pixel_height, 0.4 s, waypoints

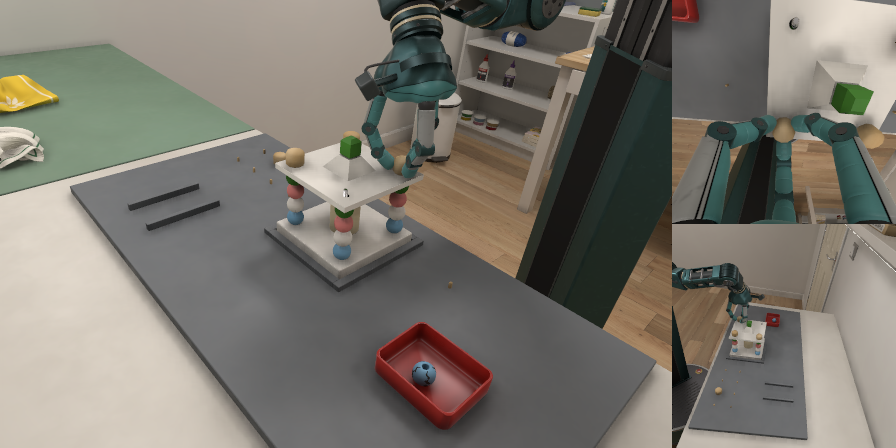R 105 277 572, 0 100 1, -28 -1 96, 21, tips 0 -19 152, 16 9 152, -17 10 152. Base. Camera 429, 3 56 83, 100 -5 0

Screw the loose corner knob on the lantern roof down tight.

R403159153500593501485t500503499i495497498m505497498 B500500500
